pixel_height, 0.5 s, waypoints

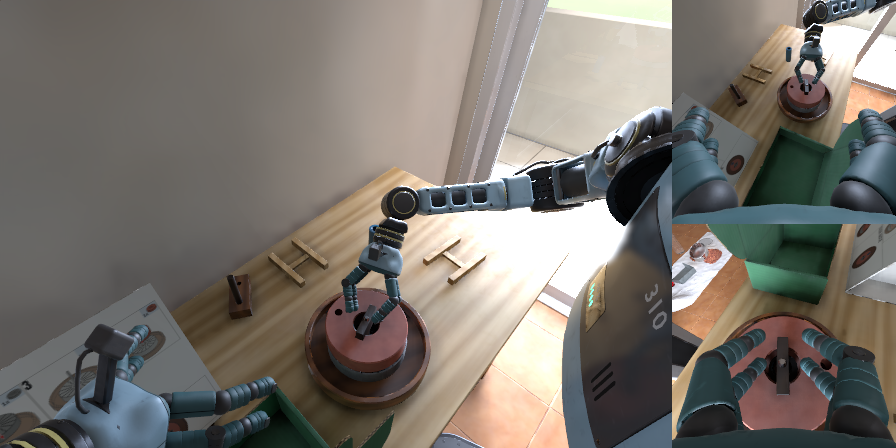R 40 594 392, -33 64 -69, -90 0 44, 37, tips 19 -27 131, 19 26 131, -19 27 131, -19 -28 131. L -156 363 168, 30 61 73, 93 0 -37, 112, tips 19 81 122, 19 -81 122, -19 -81 122, -19 81 122. Base. Camera 737, -2 68 73, 100 3 0

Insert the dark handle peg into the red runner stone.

R320288165496532502494t500503500i500496499m500495499r500506499 L198371373t500500500i500501500m500501500r500500500 B500500500
